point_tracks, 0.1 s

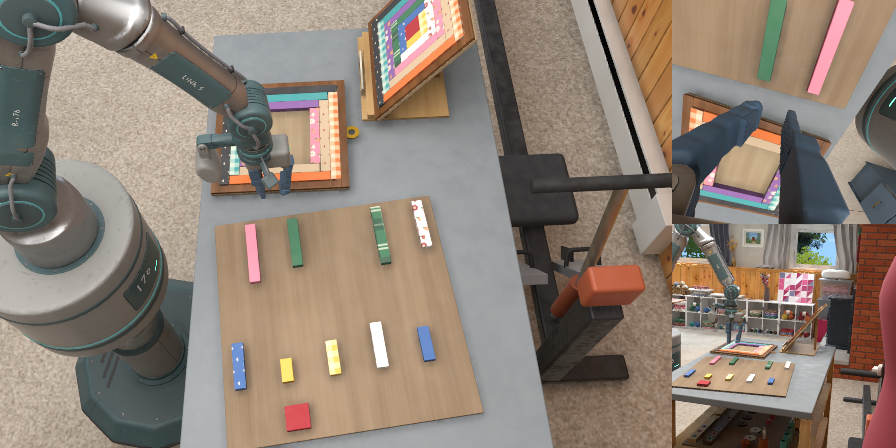R -142 -70 1265, 2 48 88, -99 11 -4, 28. Base. Camera 1163, -4 -48 -88
0: (256.4, 153.5, 1.160)
1: (276.1, 186.6, 1.266)
2: (252.0, 189.2, 1.264)
base: (0.000, 0.000, 0.000)

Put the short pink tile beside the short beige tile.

0: (245.8, 174.9, 1.138)
1: (265.3, 207.4, 1.245)
2: (240.8, 210.1, 1.241)
